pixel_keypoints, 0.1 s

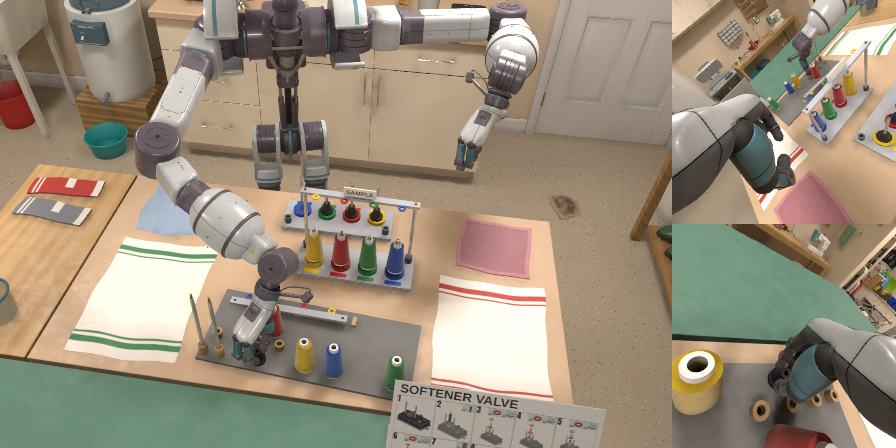R -202 328 1574, 0 71 70, -68 51 -52, 17, tips 22 38 153, 34 75 155, 10 75 155. L 357 -163 1670, -1 72 69, 54 -58 61, 15, tips 24 -33 134, 26 -82 136, 8 -55 93. Base. Camera 1372, 1 -72 -69

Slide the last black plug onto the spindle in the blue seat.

R415642495423680492417689497t501510498i499496499m499494498 L637355500t500500500i500500500m500500500 B500500500
